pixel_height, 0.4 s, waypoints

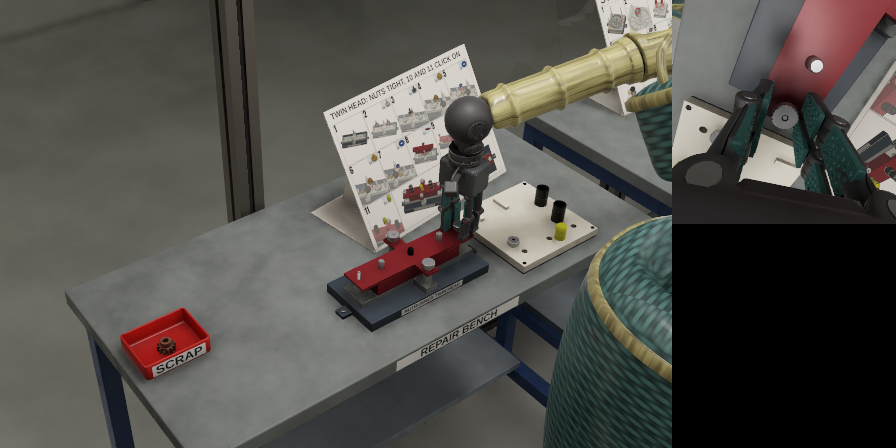R 239 1120 1483, 1 100 0, -74 0 68, 31. Base. Camera 1211, 0 60 80, 100 0 0

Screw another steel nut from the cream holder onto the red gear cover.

R459221091500412500500 B500500500
